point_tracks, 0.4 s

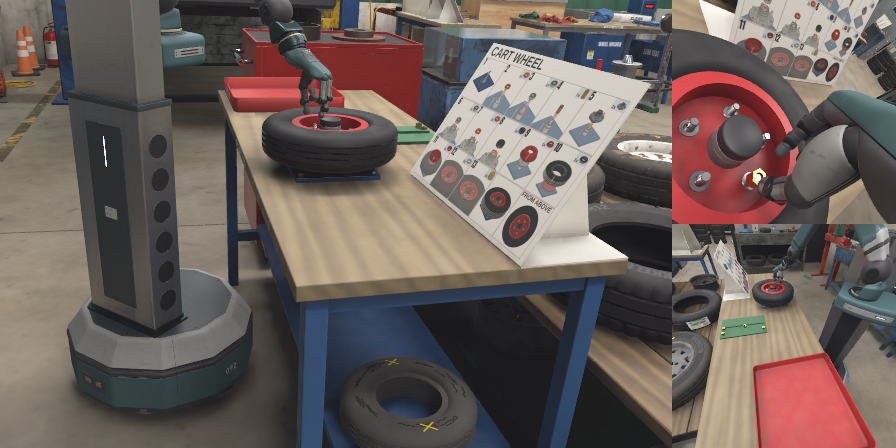R -50 -262 1435, -6 93 36, 79 27 -55, 15, tips 15 26 125, 16 68 126, 6 44 74. Base. Camera 1261, 5 -92 -39
0: (316.0, 55.5, 1.392)
1: (307.4, 107.8, 1.445)
2: (319.1, 110.4, 1.425)
3: (0.015, 0.026, 0.125)
4: (0.016, 0.068, 0.126)
5: (0.006, 0.044, 0.074)
base: (0.000, 0.000, 0.000)

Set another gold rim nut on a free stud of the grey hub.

0: (341.3, 44.8, 1.449)
1: (331.4, 95.6, 1.501)
2: (344.7, 97.7, 1.485)
3: (0.016, 0.024, 0.125)
4: (0.015, 0.068, 0.126)
5: (0.006, 0.043, 0.073)
